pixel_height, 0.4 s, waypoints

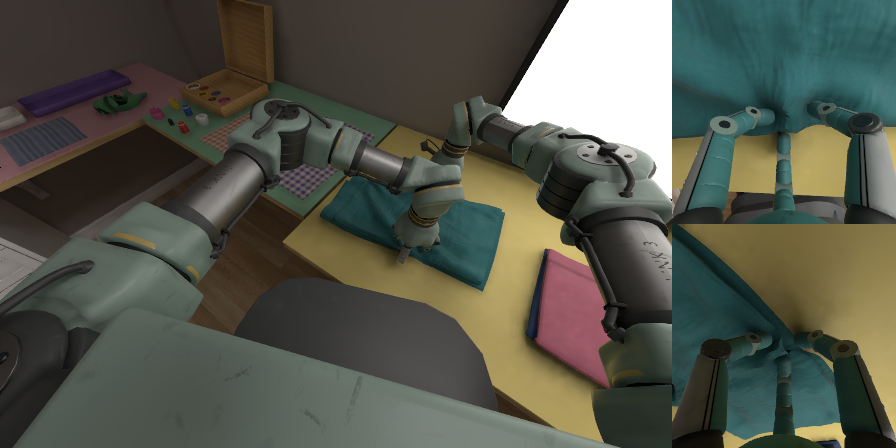R 296 524 490, -3 100 -5, 100 3 -1, 28, tips 0 -24 145, 19 11 146, -17 10 145. L 181 524 295, 3 100 5, 100 -3 -1, 39, tips 0 39 147, 18 -11 145, -20 -12 146. Base. Camera 540, 0 81 58, 100 0 0

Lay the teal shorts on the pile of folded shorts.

R431194014499500500495t500491500i470483493m527484495 L405248013500500500503t500498499i503498502m499500500
